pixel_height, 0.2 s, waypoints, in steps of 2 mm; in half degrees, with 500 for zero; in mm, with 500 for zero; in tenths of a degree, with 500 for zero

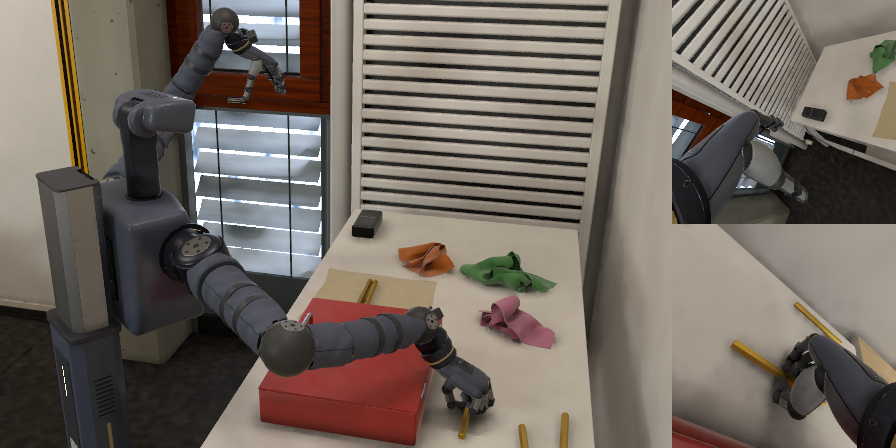R 270 948 1322, 0 100 0, 97 0 -25, 2, tips 18 33 107, 19 56 108, 6 43 68, -9 40 60, -20 39 55. L -192 476 2116, 0 100 0, -79 0 -61, 96, tips 15 12 123, 21 -106 124, 4 -106 125, -13 -107 122, -28 -104 102. Base. Camera 1747, 0 38 93, 100 0 0

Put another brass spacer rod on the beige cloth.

R468409404500500500498t500502498i501494497m500500497r500501497l500500498 L264092635 B500500500
